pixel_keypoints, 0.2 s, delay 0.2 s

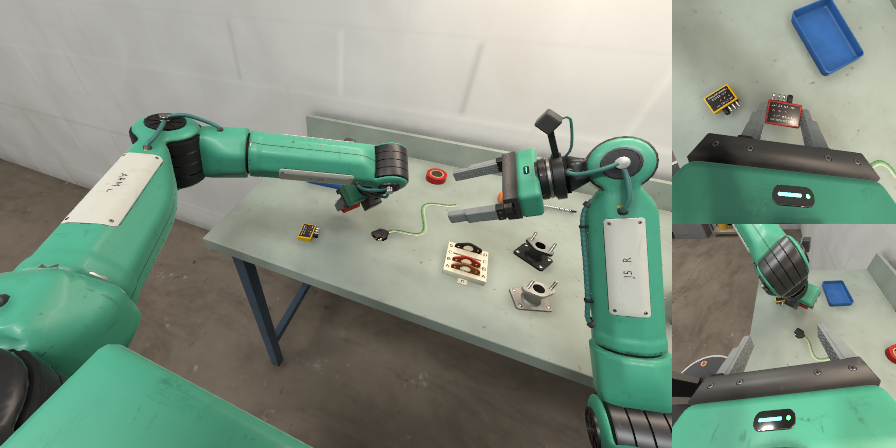R 219 -53 535, -79 13 60, 31 -75 58, 96. L 33 -55 749, -31 24 92, 84 -37 39, 49. Camera 548, 0 -72 -69

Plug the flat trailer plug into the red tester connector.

R667419603601487590598427579 L520446412527468420503469453
